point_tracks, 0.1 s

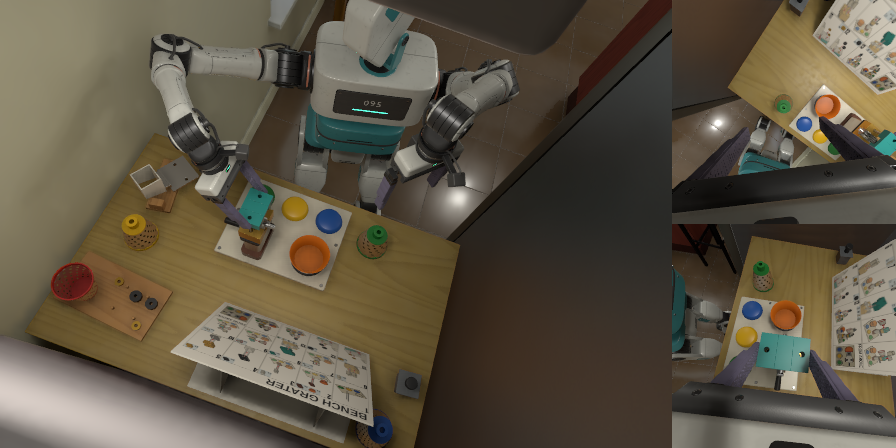R -198 -40 1031, 32 52 79, -32 85 -42, 87. L 156 -72 950, -13 40 91, -88 37 -29, 128. Base. Camera 1171, 13 -40 -91
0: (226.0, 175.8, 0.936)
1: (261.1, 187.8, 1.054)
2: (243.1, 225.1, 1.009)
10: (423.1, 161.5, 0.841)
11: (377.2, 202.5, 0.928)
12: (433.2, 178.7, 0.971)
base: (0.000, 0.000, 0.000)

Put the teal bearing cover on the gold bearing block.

0: (225.8, 176.8, 0.939)
1: (260.3, 190.2, 1.054)
2: (244.1, 223.7, 1.014)
10: (423.1, 161.4, 0.841)
11: (377.2, 202.4, 0.928)
12: (433.2, 178.7, 0.971)
